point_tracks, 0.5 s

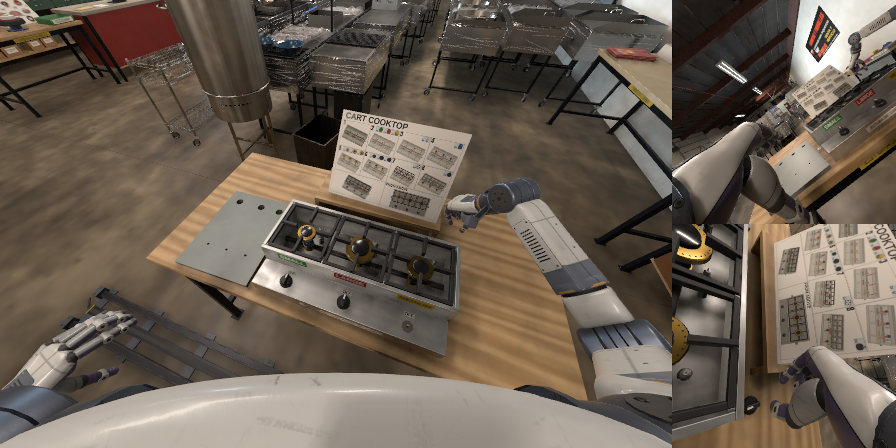R 384 4 715, 26 61 74, -51 -57 65, 15, tips 15 26 125, 16 68 126, 6 43 74, -10 40 66, -22 39 59. L -439 250 455, 32 3 95, -38 92 10, 96, tips 15 12 123, 21 -106 124, 4 -106 125, -13 -107 121, -28 -104 102. Base. Head 0 52. Camera 1523, 0 -62 -79
0: (461.3, 198.0, 0.626)
1: (460.2, 227.3, 0.704)
2: (450.8, 221.1, 0.726)
3: (0.015, 0.026, 0.125)
4: (0.016, 0.068, 0.126)
5: (0.006, 0.043, 0.074)
6: (-0.010, 0.040, 0.066)
7: (-0.022, 0.039, 0.059)
10: (21.2, 384.9, 0.341)
11: (110.7, 370.6, 0.461)
12: (126.7, 321.1, 0.449)
13: (0.015, 0.012, 0.123)
14: (0.021, -0.106, 0.124)
15: (0.004, -0.106, 0.125)
16: (-0.013, -0.107, 0.121)
17: (-0.028, -0.104, 0.102)
base: (0.000, 0.000, 0.000)
head: (0.001, 0.906)

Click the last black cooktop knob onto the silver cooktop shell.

0: (466.9, 214.5, 0.652)
1: (461.4, 235.4, 0.747)
2: (450.8, 230.8, 0.761)
4: (0.015, 0.068, 0.126)
6: (-0.010, 0.040, 0.067)
10: (21.2, 384.7, 0.341)
11: (110.6, 370.5, 0.460)
12: (126.7, 320.9, 0.449)
16: (-0.013, -0.107, 0.122)
17: (-0.029, -0.105, 0.102)
